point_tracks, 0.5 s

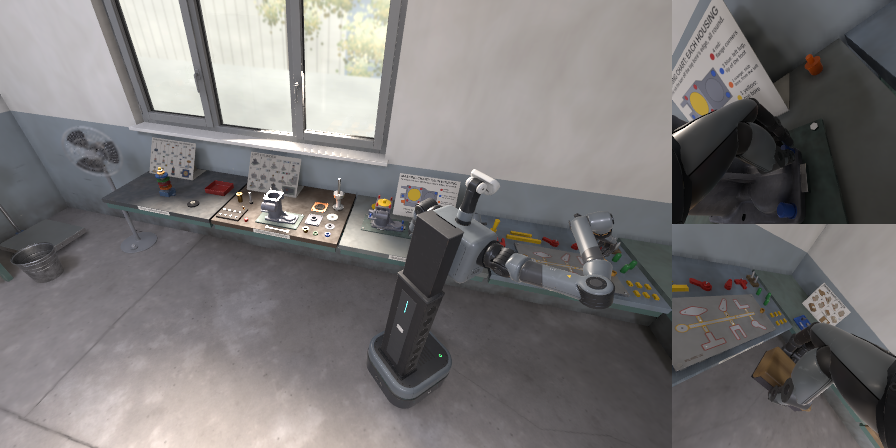R 1146 124 1312, -4 80 59, 98 -8 17, 42, tips 16 15 124, 26 73 125, 6 73 124, -15 73 121. L 817 42 1960, -9 73 68, 9 68 -72, 5, tips 17 -35 123, 24 -56 125, 6 -57 125, -14 -43 56. Base. Camera 1221, 4 -80 -60
0: (606.5, 229.5, 1.241)
1: (585.0, 251.4, 1.307)
2: (596.6, 250.1, 1.317)
3: (0.016, 0.015, 0.124)
4: (0.026, 0.073, 0.125)
5: (0.006, 0.073, 0.124)
6: (-0.015, 0.073, 0.121)
10: (464.0, 216.0, 1.879)
11: (457.8, 230.7, 1.951)
12: (456.4, 228.0, 1.969)
13: (0.017, -0.035, 0.123)
14: (0.024, -0.056, 0.125)
15: (0.006, -0.057, 0.125)
16: (-0.014, -0.043, 0.056)
base: (0.000, 0.000, 0.000)

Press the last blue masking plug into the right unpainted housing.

0: (606.5, 229.5, 1.241)
1: (586.5, 251.2, 1.308)
2: (595.2, 250.2, 1.316)
3: (0.019, 0.050, 0.115)
4: (0.023, 0.054, 0.120)
5: (0.008, 0.064, 0.121)
6: (-0.013, 0.068, 0.119)
10: (472.3, 213.4, 1.854)
11: (466.7, 229.8, 1.916)
12: (463.5, 224.6, 1.953)
13: (0.017, -0.024, 0.124)
14: (0.026, -0.070, 0.125)
15: (0.006, -0.071, 0.125)
16: (-0.014, -0.042, 0.061)
